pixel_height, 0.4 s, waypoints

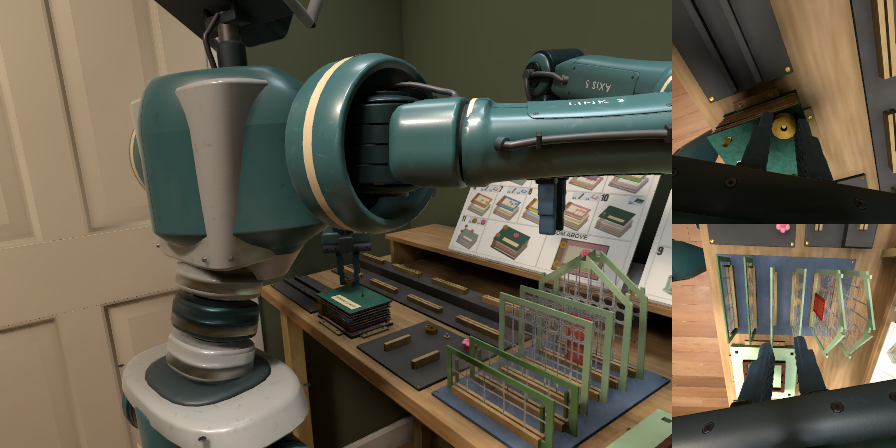R 302 149 614, 0 100 0, 70 0 71, 22. L 7 339 989, 0 100 0, 100 0 -6, 23. Base. Camera 409, -2 20 98, 100 7 0

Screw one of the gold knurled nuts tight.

L348278069501611499477 B500500500
